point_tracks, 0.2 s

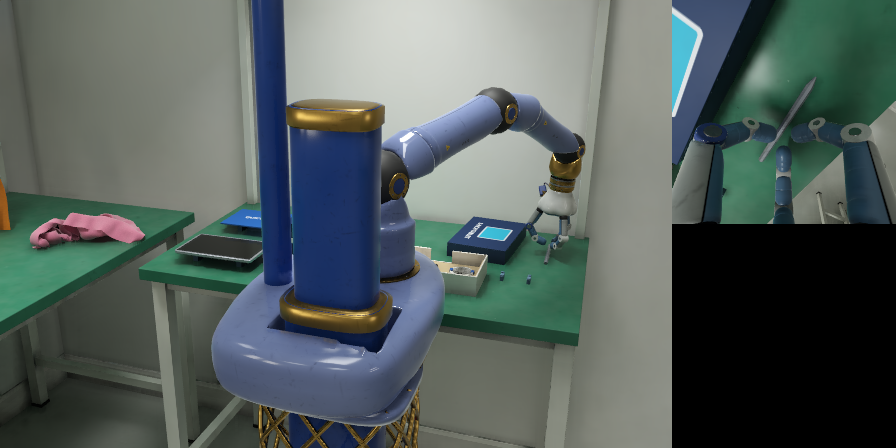R 533 55 1791, -7 93 35, 93 19 -31, 19, tips 0 -18 133, 15 9 133, -15 8 132. Base. Camera 1463, -1 -95 -32
0: (557.8, 199.3, 1.749)
1: (541.0, 243.3, 1.797)
2: (557.0, 246.4, 1.785)
3: (0.000, -0.018, 0.133)
4: (0.015, 0.009, 0.133)
5: (-0.015, 0.008, 0.132)
base: (0.000, 0.000, 0.000)

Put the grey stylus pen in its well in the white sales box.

0: (557.9, 202.7, 1.752)
1: (540.7, 246.4, 1.800)
2: (556.6, 249.6, 1.788)
5: (-0.015, 0.009, 0.132)
